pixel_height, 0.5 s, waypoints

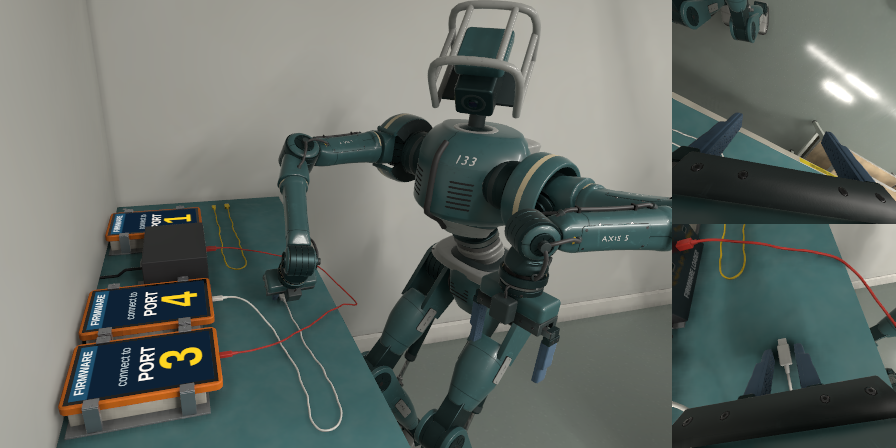R -103 650 1032, -23 76 60, 93 0 36, 29. L 292 503 646, 0 100 0, 58 0 -81, 110. Base. Camera 666, 2 41 91, 100 -4 0

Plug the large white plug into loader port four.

R282294010500500499472 L504352162500500500500 B500500500
